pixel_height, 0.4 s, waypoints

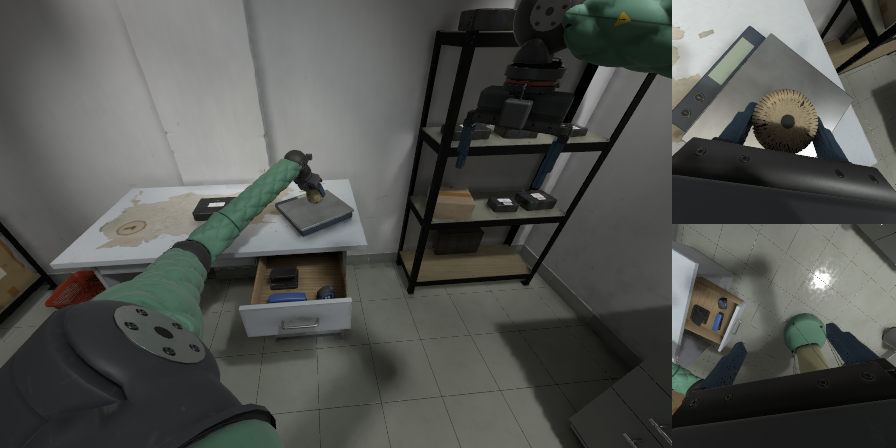R 272 191 422, 0 100 0, 77 0 -64, 110. L -92 569 1029, 28 85 46, 86 -1 -51, 71. Camera 875, 0 58 81, 100 0 0

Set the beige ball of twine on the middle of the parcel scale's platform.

R496169684500500500500 L315197271500500500490
